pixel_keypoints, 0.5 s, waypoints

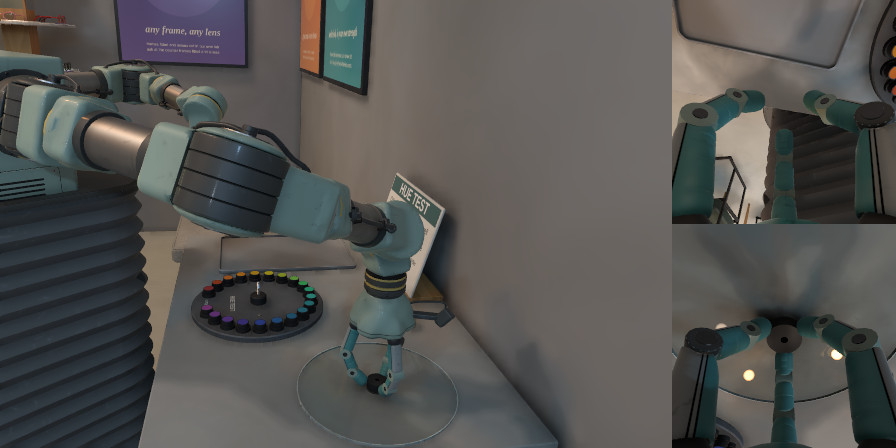R 63 235 772, -4 94 33, -61 24 -76, 28, tips 0 -22 147, 19 11 147, -19 11 147. L -290 -23 1156, -4 94 33, 80 23 -56, 39, tips 0 28 147, 24 -14 147, -24 -13 146. Base. Camera 491, 5 -94 -33

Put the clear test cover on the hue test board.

R539567495537669488528682502t500516492i479488488m520488488 L372407500383489498364480502t500499500i500500500m500500500 B500500500
